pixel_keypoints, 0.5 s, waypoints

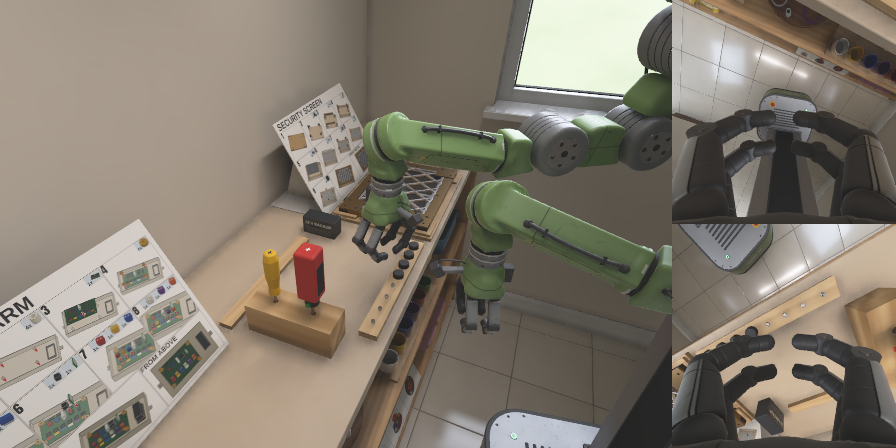R 99 59 876, 2 82 57, -80 36 -49, 16, tips 18 -16 130, 18 16 131, -18 16 130, -18 -16 131. L 256 181 794, 3 83 56, 9 -56 82, 16, tips 18 16 131, 18 -16 131, -18 -16 131, -18 16 131. Base. Camera 676, -3 -83 -56

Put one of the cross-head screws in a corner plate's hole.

R547478516552543516537555513t500500500i500501500m500500500r500499500 L643567505630628507634652501t500500500i500500499m500499500r500501500 B500500500
